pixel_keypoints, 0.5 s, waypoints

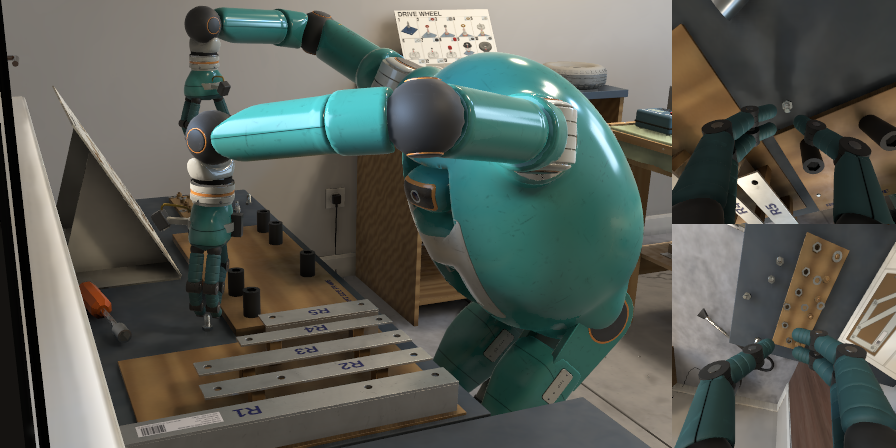R -266 -172 1757, -1 95 30, -73 20 -65, 19, tips 0 -19 145, 12 17 146, -12 17 146. L -174 111 1192, -5 96 27, 13 -26 96, 18, tips 0 19 144, 12 -16 146, -12 -16 146. Base. Camera 504, 1 -95 -30

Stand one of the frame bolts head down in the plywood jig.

R369288500380373501362377499t500501500i500502501m500502501 L376493500379608502372624498t500500501i500498501m500498501 B500500500
